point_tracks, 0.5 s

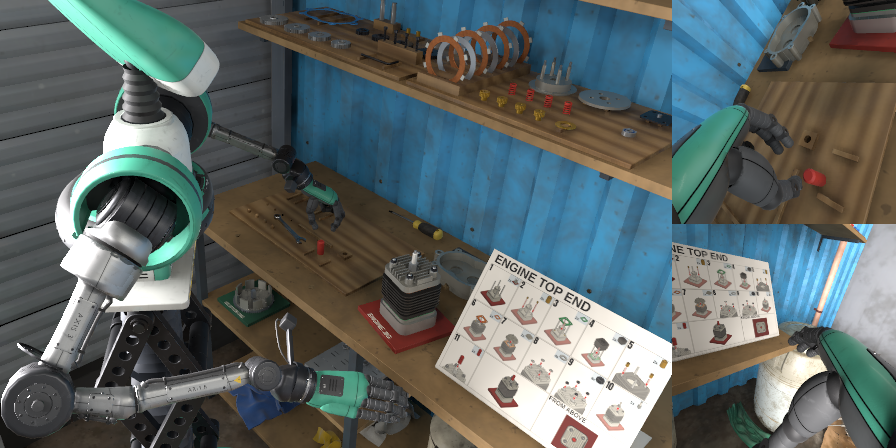R 58 318 1160, 43 53 73, 90 -16 -41, 96, tips 15 -21 118, 21 115 119, 4 116 120, -12 116 116, -28 111 97. L -32 4 1782, -1 85 53, -100 0 -2, 34, tips 15 -23 124, 24 -71 126, 6 -71 125, -10 -41 66, -21 -39 59. Base. Camera 1038, 5 -85 -52
0: (338.7, 376.0, 1.072)
1: (338.1, 401.2, 1.184)
2: (397.4, 398.4, 1.136)
3: (0.015, -0.021, 0.118)
4: (0.021, 0.115, 0.119)
5: (0.004, 0.116, 0.120)
6: (-0.012, 0.116, 0.116)
7: (-0.028, 0.111, 0.097)
10: (323.5, 186.2, 1.718)
11: (313.6, 224.4, 1.781)
12: (333.1, 224.4, 1.782)
13: (0.015, -0.023, 0.124)
14: (0.024, -0.071, 0.126)
15: (0.006, -0.071, 0.125)
16: (-0.010, -0.041, 0.066)
17: (-0.021, -0.039, 0.059)
base: (0.000, 0.000, 0.000)

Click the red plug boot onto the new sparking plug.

0: (338.9, 376.0, 1.072)
1: (338.3, 401.2, 1.184)
2: (397.4, 398.4, 1.136)
6: (-0.012, 0.115, 0.117)
7: (-0.028, 0.113, 0.096)
10: (319.3, 193.6, 1.744)
11: (309.5, 230.8, 1.808)
12: (328.6, 230.8, 1.809)
13: (0.015, -0.022, 0.124)
16: (-0.010, -0.041, 0.065)
17: (-0.022, -0.039, 0.059)
